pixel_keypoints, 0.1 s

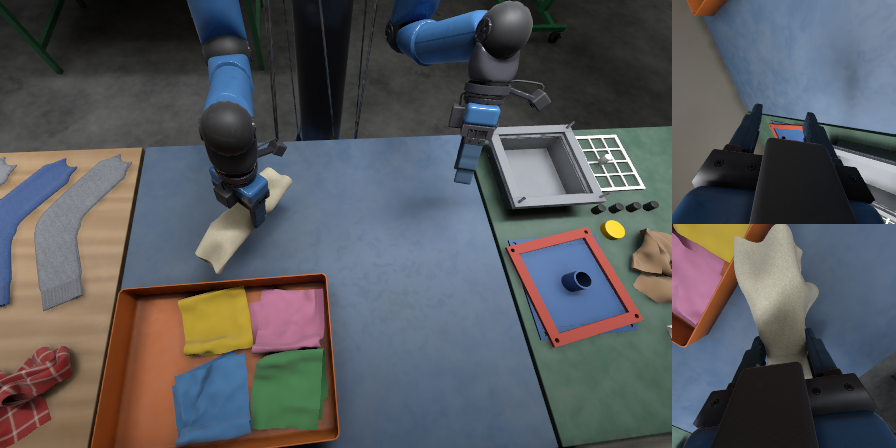R -186 -26 623, -14 50 86, -82 -54 18, 56. L 243 -103 575, -5 85 53, 32 -49 81, 60. Base. Camera 704, 6 -39 -92

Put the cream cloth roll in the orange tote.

R389435477414503483386479478 B500500500
